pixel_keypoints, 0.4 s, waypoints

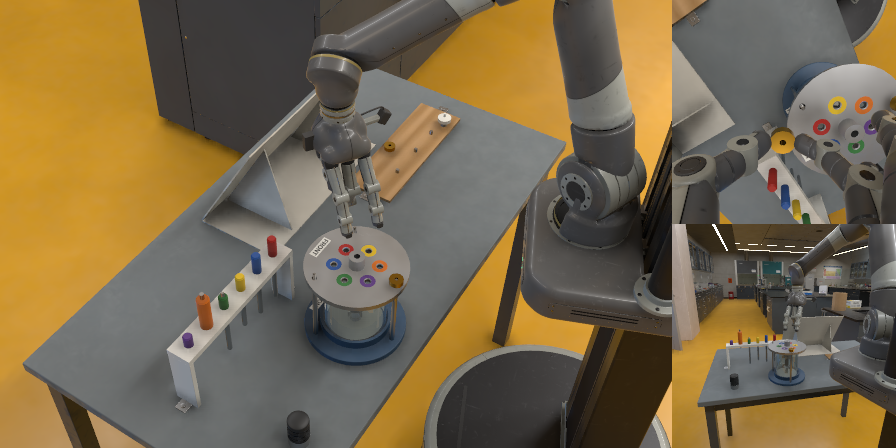R 7 -62 1657, 2 71 70, 42 63 -65, 22, tips 0 -25 175, 30 95 176, 0 20 178, -30 94 176. Base. Camera 1431, 0 -69 -73

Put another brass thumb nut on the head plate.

R480446460477517457491523468t500505498i500500500m500492497r500500500 B500500499
